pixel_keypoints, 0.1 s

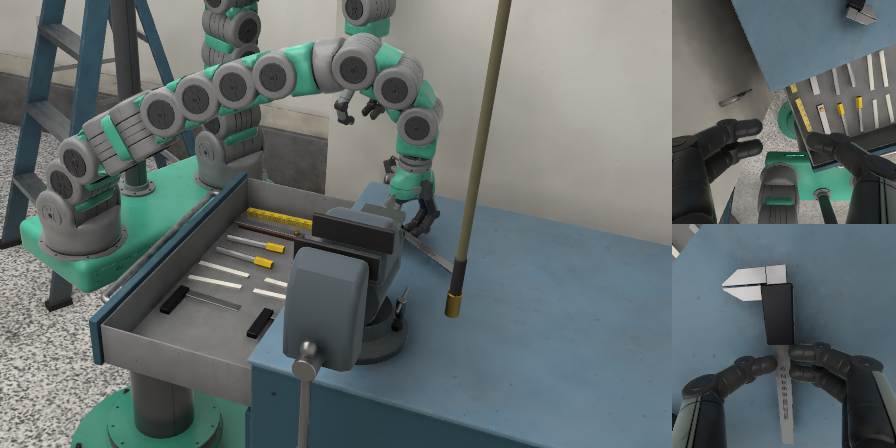R 132 23 1494, -6 86 51, 82 -25 52, 10, tips 0 -15 130, 12 12 131, -12 12 130. L 49 -213 1636, -6 86 51, -69 34 -65, 42, tips 0 30 130, 12 -29 131, -12 -29 131. Camera 917, 6 -85 -52

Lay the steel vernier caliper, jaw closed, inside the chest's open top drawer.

R575426497564512499572509495t500511493i500491495m500492495 L527261500512351499533338501t500500500i500500500m500500500
